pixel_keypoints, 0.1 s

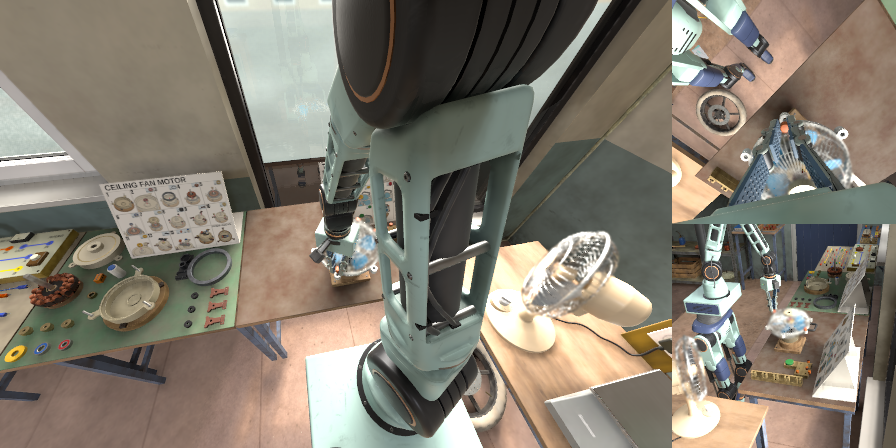R 4 131 668, 0 66 75, -94 -25 22, 14. Base. Camera 789, 0 -66 -75

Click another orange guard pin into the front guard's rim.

R500532508503567509497564505 B500500500
